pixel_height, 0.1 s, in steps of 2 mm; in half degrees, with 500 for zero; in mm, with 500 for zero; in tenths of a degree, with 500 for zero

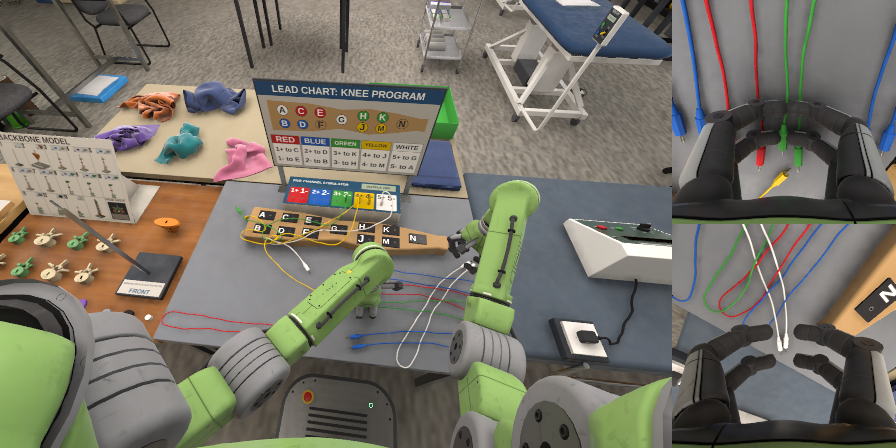R 360 668 350, 0 100 0, -52 0 85, 20, tips 19 -18 131, 18 18 130, -18 18 130, -18 -17 130. L 82 782 267, 1 100 0, -2 0 -100, 0, tips 19 8 131, 18 -4 130, -18 -10 129, -18 10 129. Base. Camera 1539, 0 82 58, 100 0 0

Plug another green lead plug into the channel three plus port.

R464258436500500500499t500500500i500500500m500500500r500500500 L363302377500500501500t500480485i500527476m500525481r500475481 B500500500
